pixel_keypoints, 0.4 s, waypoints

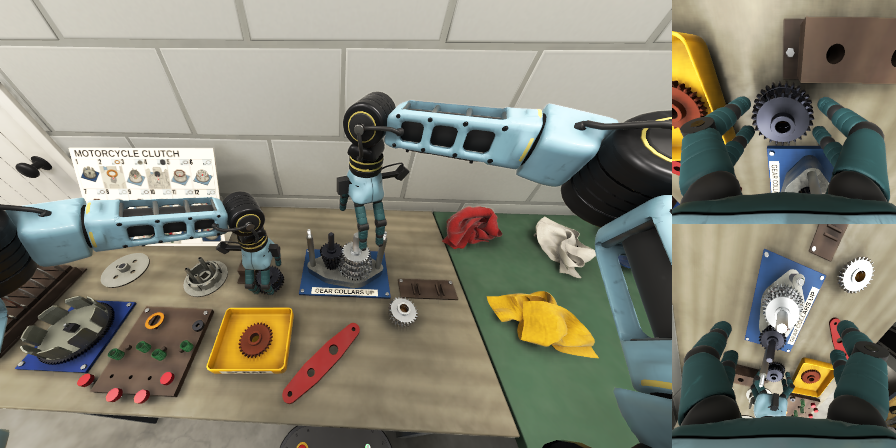R 54 -5 503, 0 71 70, 30 67 -68, 110, tips 19 -63 132, 19 64 131, -19 63 131, -19 -64 131. L -181 136 593, 0 71 71, 4 -71 71, 69, tips 19 43 131, 19 -43 131, -19 -43 131, -19 42 131. Base. Head -2 45. Camera 561, 0 -71 -70

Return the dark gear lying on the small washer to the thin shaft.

R558462412541506410555556448t500520500i500480500m500480500r500520500 L420532500434557492428594509t500493500i500508500m500507500r500492500 B500500500
